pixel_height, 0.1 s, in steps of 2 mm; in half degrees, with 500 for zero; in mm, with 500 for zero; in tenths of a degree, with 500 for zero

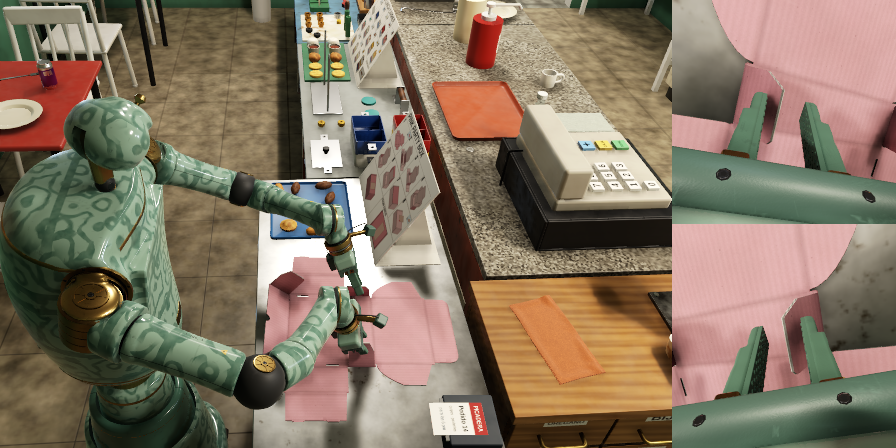R 99 1159 908, 36 90 24, 5 24 -97, 30. L 93 1154 1086, 39 90 -21, 4 -24 -97, 30. Base. Camera 2045, 2 66 76, 100 -3 0

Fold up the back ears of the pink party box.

R361348442486498510500 L356281444511502511500 B500500500
